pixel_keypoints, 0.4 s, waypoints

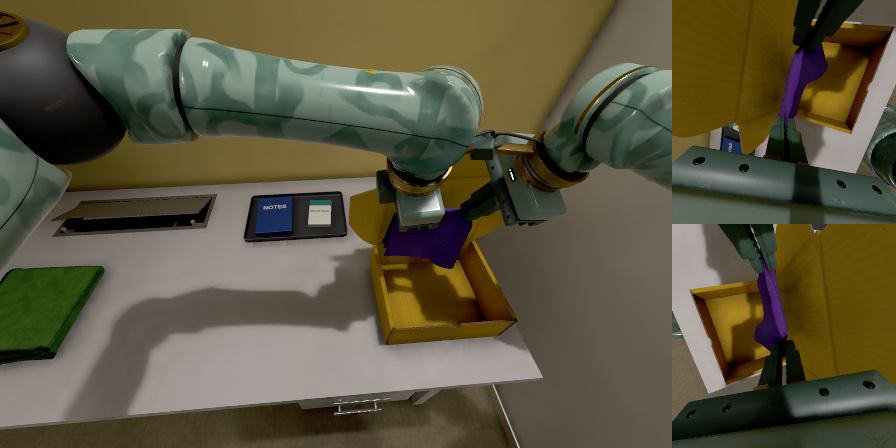R 219 -23 432, -20 35 91, -8 -94 34, 7. L 110 -18 427, 14 35 93, 7 93 -36, 3. Base. Head -5 48. Camera 548, 0 -67 -74

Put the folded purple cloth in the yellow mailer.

R682482729631516690628499678 L584488736575518693573505682 B500500500
